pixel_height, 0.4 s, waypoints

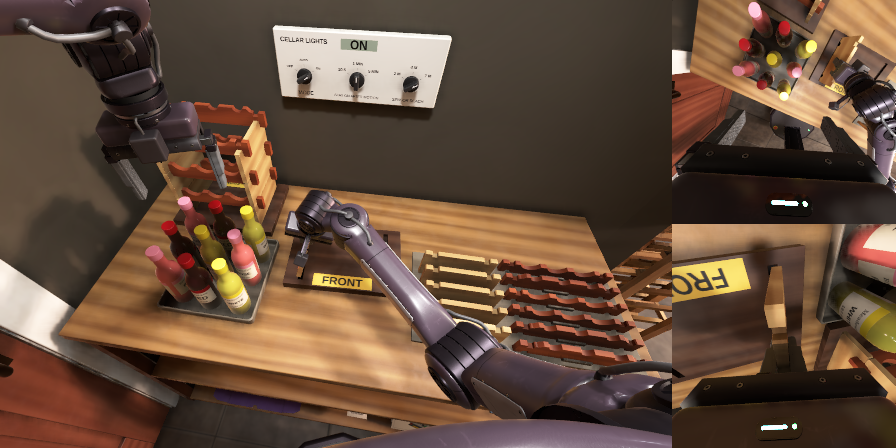R -73 641 481, -17 91 36, -97 -23 11, 12. L -240 333 356, 0 100 0, 98 0 21, 110. Base. Head -12 50. Camera 725, 0 77 64, 100 0 0

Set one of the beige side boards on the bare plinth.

R307239077500500500488 L181183392500500500500 B500500500 E501500
